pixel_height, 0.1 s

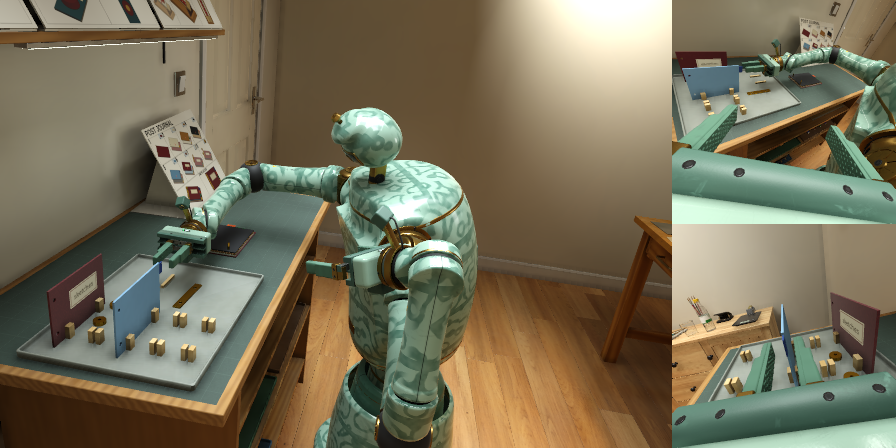R -312 517 1000, -16 4 -99, -99 0 16, 25. L 47 387 815, -63 32 71, 75 -1 66, 110. Base. Camera 632, 4 37 93, 99 -11 0

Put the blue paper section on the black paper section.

R164260113 L338258245
